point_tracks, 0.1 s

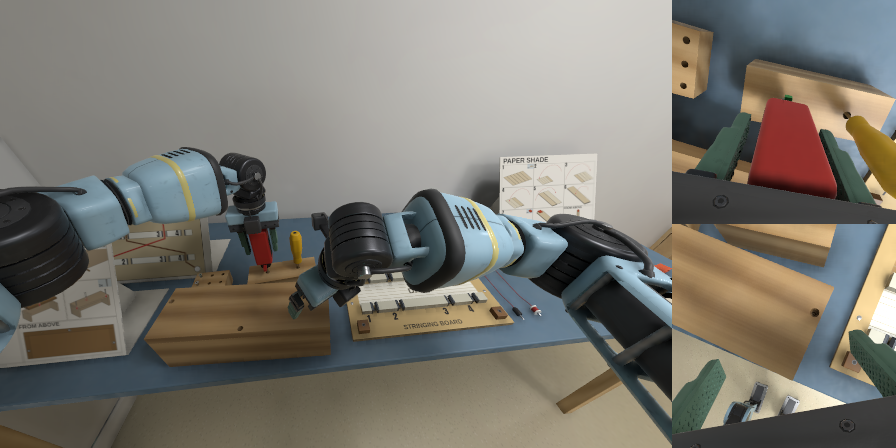R -29 135 433, -27 55 79, 76 -37 53, 110. L -195 62 587, 0 82 57, 98 -12 17, 58. Base. Camera 547, 0 -82 -57
0: (337.1, 268.5, 0.339)
1: (290.6, 312.7, 0.399)
2: (344.6, 276.3, 0.467)
10: (250.8, 207.0, 0.519)
11: (275.8, 244.5, 0.594)
12: (245.1, 248.5, 0.581)
base: (0.000, 0.000, 0.000)

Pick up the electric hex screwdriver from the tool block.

0: (337.1, 268.5, 0.339)
1: (290.6, 312.7, 0.399)
2: (344.7, 276.3, 0.467)
10: (250.7, 207.0, 0.519)
11: (268.0, 245.5, 0.591)
12: (253.0, 247.4, 0.584)
